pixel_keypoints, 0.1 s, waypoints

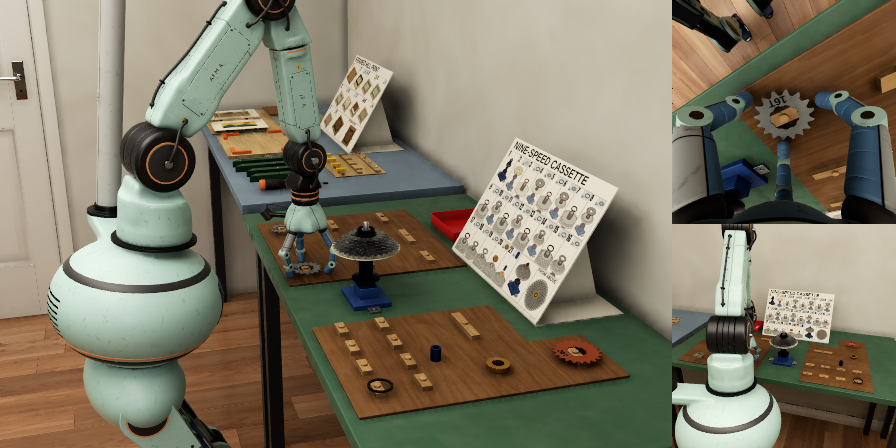R -65 93 1842, 0 94 34, 70 -24 67, 79, tips 0 -48 147, 41 23 147, -41 24 146. Base. Camera 718, -1 -94 -33

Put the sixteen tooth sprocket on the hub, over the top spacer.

R469485500456569503484553497t500509500i492496500m507497500 B501500500
